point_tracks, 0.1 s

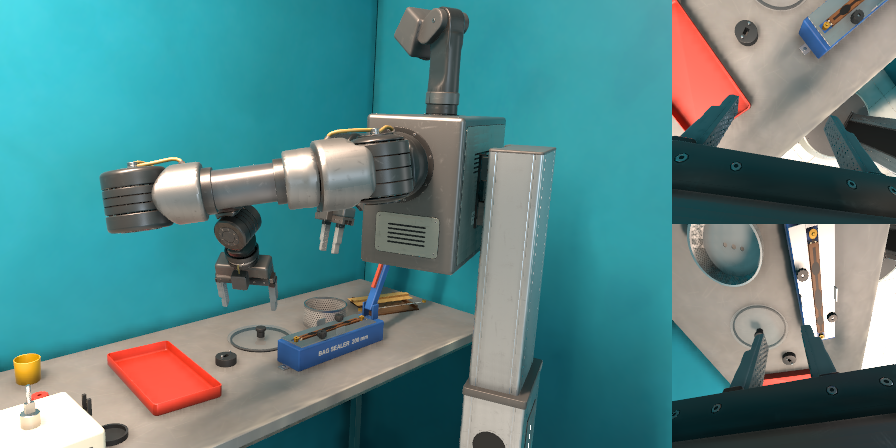R -19 67 1644, -17 98 5, 69 16 -70, 38. L -188 170 1282, 2 80 60, 99 7 -12, 97. Base. Camera 656, 4 -98 -20
0: (335.6, 204.5, 1.638)
1: (321.2, 245.0, 1.665)
2: (335.5, 248.8, 1.624)
10: (242.3, 259.0, 1.210)
11: (275.0, 303.1, 1.275)
12: (222.7, 298.8, 1.289)
base: (0.000, 0.000, 0.000)

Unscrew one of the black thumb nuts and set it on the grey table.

0: (334.3, 226.3, 1.621)
1: (326.9, 266.5, 1.664)
2: (333.1, 271.3, 1.610)
10: (242.7, 258.7, 1.210)
11: (275.3, 302.8, 1.275)
12: (223.1, 298.5, 1.290)
base: (0.000, 0.000, -0.001)
